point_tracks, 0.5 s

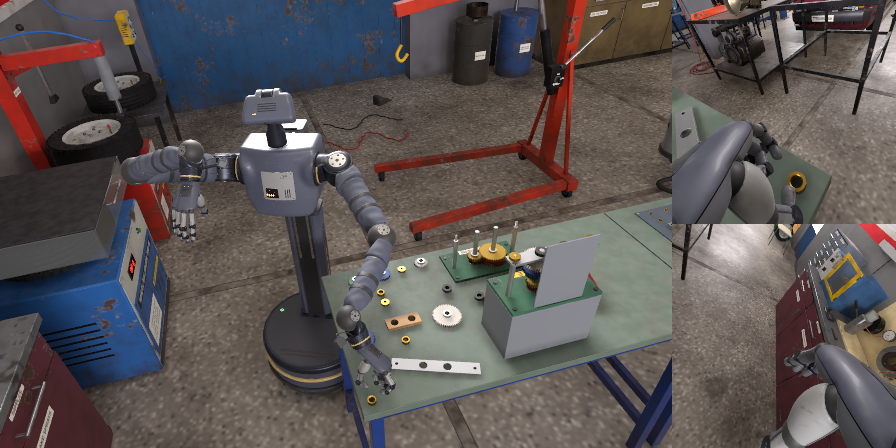R -414 6 1425, 9 80 60, -18 60 -78, 96, tips 15 -12 123, 21 106 124, 4 106 125, -13 107 122, -28 104 102. L 107 479 1343, -9 97 23, -91 -17 37, 20, tips 17 -22 106, 17 -71 107, 6 -44 74, -10 -40 66, -21 -39 60. Base. Camera 1230, -9 -80 -60
0: (186.8, 192.0, 1.353)
1: (205.5, 213.8, 1.470)
2: (189.9, 237.2, 1.380)
3: (0.015, -0.012, 0.123)
4: (0.021, 0.106, 0.124)
5: (0.004, 0.106, 0.125)
6: (-0.013, 0.107, 0.122)
7: (-0.028, 0.104, 0.102)
10: (377.4, 352.8, 1.316)
11: (366.0, 388.9, 1.350)
12: (379.3, 393.2, 1.335)
13: (0.017, -0.022, 0.106)
14: (0.017, -0.071, 0.107)
15: (0.006, -0.044, 0.074)
16: (-0.010, -0.040, 0.066)
17: (-0.021, -0.039, 0.060)
base: (0.000, 0.000, 0.000)

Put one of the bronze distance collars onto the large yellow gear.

0: (187.0, 191.9, 1.353)
1: (205.7, 213.7, 1.470)
2: (190.1, 237.0, 1.380)
10: (375.3, 358.5, 1.319)
11: (364.1, 394.4, 1.354)
12: (377.5, 398.7, 1.339)
15: (0.006, -0.044, 0.075)
